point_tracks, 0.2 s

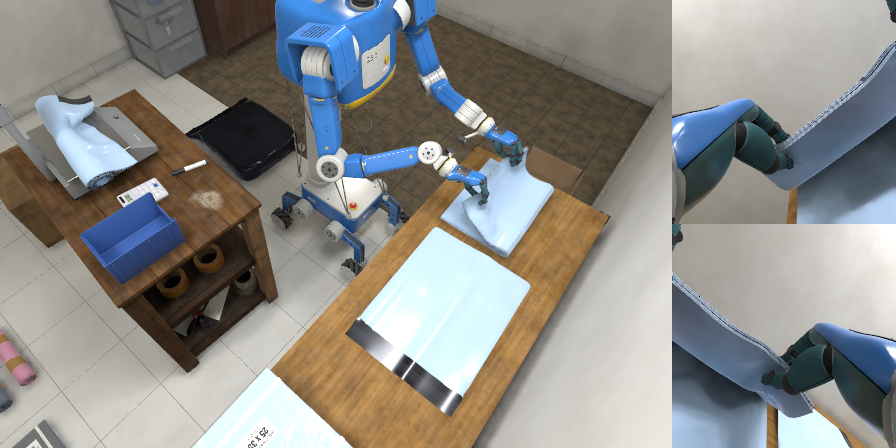R 457 -73 1334, 47 78 42, 60 7 -79, 4, tips 26 29 125, 22 52 126, 7 44 124. L 593 -207 1426, 47 77 42, -61 -6 79, 4, tips 5 -31 124, 22 -46 124, 9 -54 128. Base. Camera 1967, 1 -56 -83
0: (468.1, 167.7, 1.283)
1: (477.6, 199.5, 1.343)
2: (484.3, 199.7, 1.324)
3: (0.026, 0.029, 0.125)
4: (0.022, 0.052, 0.126)
5: (0.007, 0.044, 0.124)
10: (501.0, 130.3, 1.376)
11: (508.7, 161.5, 1.436)
12: (515.5, 161.1, 1.417)
13: (0.005, -0.031, 0.124)
14: (0.022, -0.046, 0.124)
15: (0.009, -0.054, 0.128)
base: (0.000, 0.000, 0.000)

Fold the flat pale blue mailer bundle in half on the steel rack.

0: (457.6, 171.0, 1.321)
1: (470.8, 202.1, 1.371)
2: (475.9, 201.8, 1.354)
3: (0.019, 0.065, 0.111)
4: (0.018, 0.027, 0.114)
5: (0.005, 0.038, 0.119)
10: (490.1, 133.8, 1.413)
11: (501.7, 164.0, 1.462)
12: (506.9, 163.3, 1.446)
13: (0.019, -0.066, 0.111)
14: (0.019, -0.027, 0.114)
15: (0.005, -0.037, 0.119)
